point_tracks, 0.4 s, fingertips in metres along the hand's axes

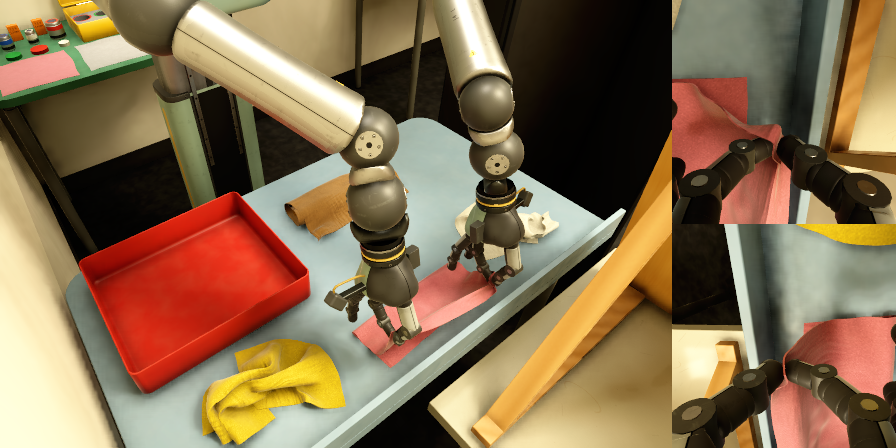R 89 165 699, 17 83 53, -57 -36 74, 0, tips 0 -9 144, 23 77 145, 0 8 146, -23 78 145. L 277 90 803, 18 83 53, 57 35 -74, 0, tips 0 4 145, 23 -77 145, 0 -11 149, -23 -78 145. Base. Camera 714, -2 -71 -70
0: (385.1, 270.0, 0.636)
1: (398.0, 335.1, 0.692)
2: (389.3, 328.1, 0.707)
3 thumb: (0.000, -0.009, 0.144)
4 index: (0.023, 0.077, 0.145)
5 middle: (0.000, 0.008, 0.146)
6 ring: (-0.023, 0.078, 0.145)
10: (494.5, 217.1, 0.739)
11: (498.8, 277.4, 0.795)
12: (489.3, 272.4, 0.810)
13 thumb: (0.000, 0.004, 0.145)
14 index: (0.023, -0.077, 0.145)
15 middle: (0.000, -0.011, 0.149)
16 ring: (-0.023, -0.078, 0.145)
base: (0.000, 0.000, 0.000)

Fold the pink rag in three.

0: (385.2, 274.7, 0.641)
1: (397.4, 338.4, 0.698)
2: (388.4, 331.0, 0.713)
3 thumb: (0.000, 0.000, 0.140)
4 index: (0.023, 0.078, 0.144)
5 middle: (0.000, -0.005, 0.140)
10: (493.1, 218.6, 0.745)
11: (496.6, 277.9, 0.802)
12: (487.2, 272.8, 0.817)
13 thumb: (0.000, -0.006, 0.140)
15 middle: (0.000, 0.010, 0.139)
